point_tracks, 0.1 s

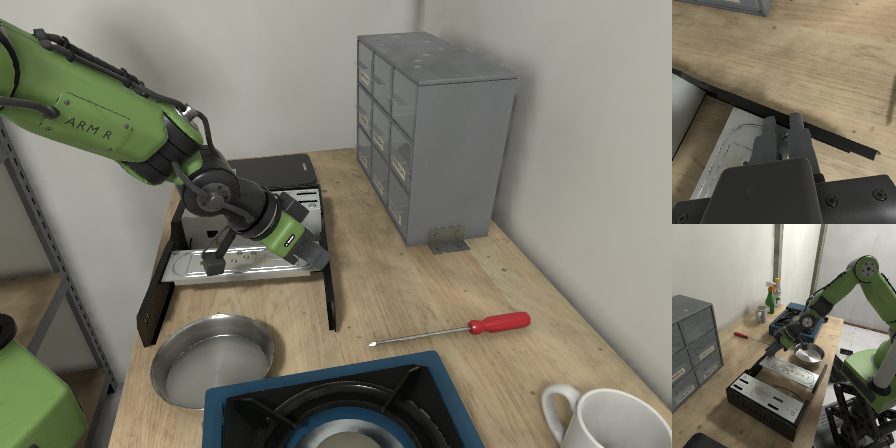R -29 47 667, 54 43 73, 59 42 -69, 13. Camera 1335, -2 -84 -54
0: (263.5, 219.3, 0.580)
1: (309.5, 249.2, 0.678)
2: (321.9, 259.5, 0.656)

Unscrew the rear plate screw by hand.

0: (261.8, 218.0, 0.584)
1: (308.7, 247.9, 0.682)
2: (322.9, 261.7, 0.652)
